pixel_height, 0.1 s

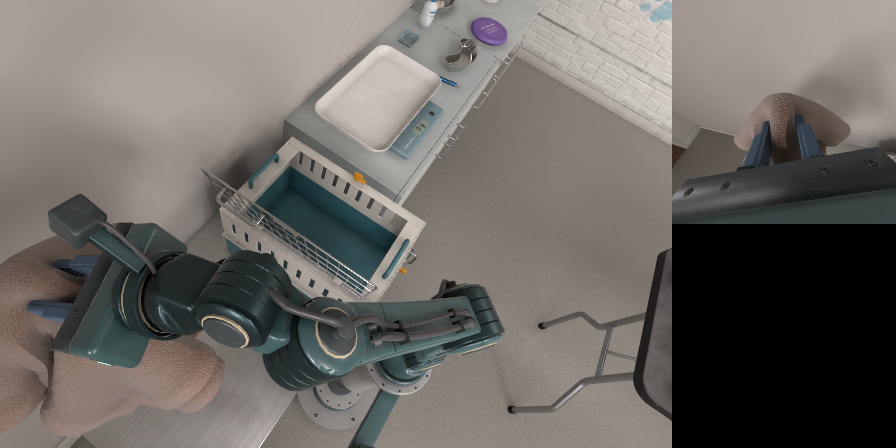R -202 379 107, -83 53 15, 18 0 98, 31. Camera 1219, 15 87 46, 98 -17 0

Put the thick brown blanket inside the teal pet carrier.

R093240870501504502492
